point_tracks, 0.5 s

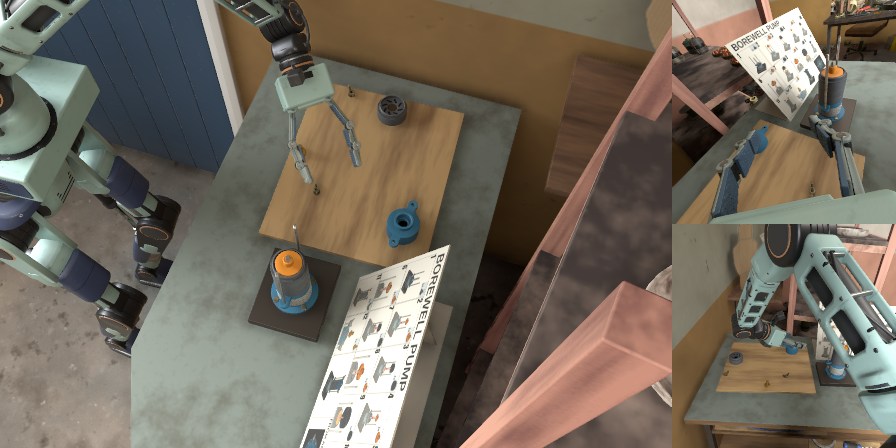R -9 -109 1253, 32 94 11, -93 34 -14, 85. Base. Camera 2054, -2 -45 -89
0: (309.2, 103.6, 1.241)
1: (356.1, 155.8, 1.261)
2: (304.0, 174.0, 1.246)
base: (0.000, 0.000, 0.000)

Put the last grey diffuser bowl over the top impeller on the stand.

0: (316.5, 81.4, 1.304)
1: (371.4, 116.3, 1.341)
2: (332.9, 146.8, 1.311)
